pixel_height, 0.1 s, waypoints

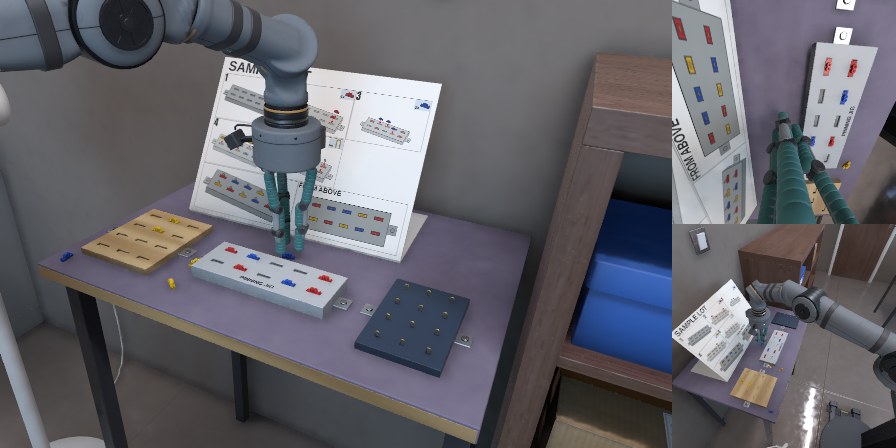R -60 409 714, 1 100 1, 35 1 -94, 19. Base. Camera 441, 2 46 89, 100 -4 0

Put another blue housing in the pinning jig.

R288246021500499500496 B500500500
